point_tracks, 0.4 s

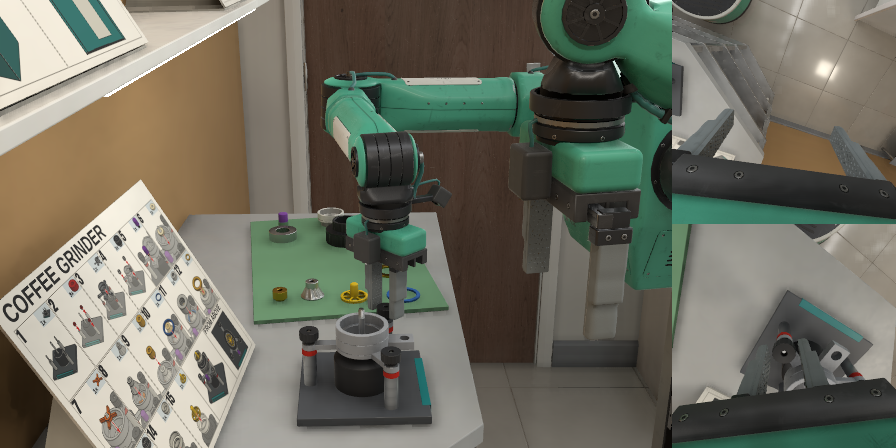R 69 112 1094, 3 94 34, 66 24 -72, 32. L 177 49 608, 3 94 34, 13 33 -93, 110. Camera 1457, -3 -94 -34
0: (384.3, 222.6, 1.053)
1: (371.8, 297.8, 1.113)
2: (398.1, 309.7, 1.076)
10: (576.2, 133.7, 0.568)
11: (602.1, 323.5, 0.548)
12: (533.2, 255.0, 0.669)

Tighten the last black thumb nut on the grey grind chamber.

0: (384.9, 223.2, 1.053)
1: (381.7, 301.3, 1.103)
2: (388.2, 307.2, 1.086)
10: (576.2, 133.8, 0.568)
11: (602.0, 323.6, 0.548)
12: (533.1, 255.0, 0.669)
